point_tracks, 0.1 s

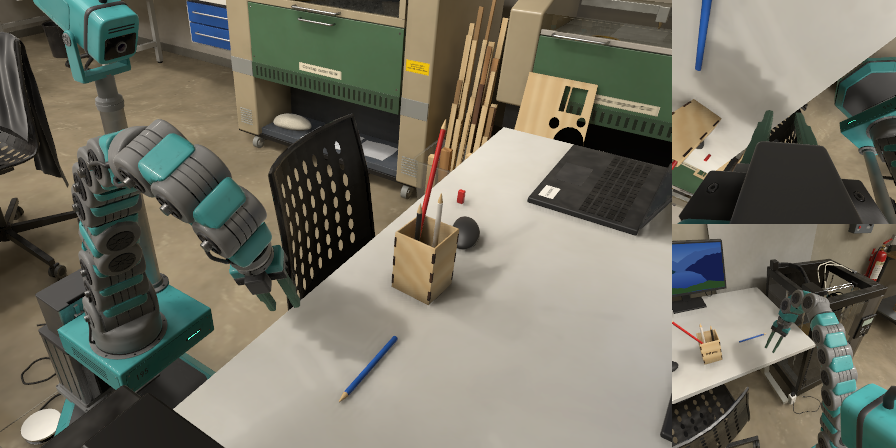R -91 134 955, 24 59 77, -97 17 18, 32. Camera 1443, 0 -84 -55
0: (257.5, 263.4, 0.863)
1: (296.5, 298.8, 0.951)
2: (267.7, 303.1, 0.960)

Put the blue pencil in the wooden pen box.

0: (268.0, 285.2, 0.837)
1: (312.2, 318.0, 0.921)
2: (284.1, 316.9, 0.940)
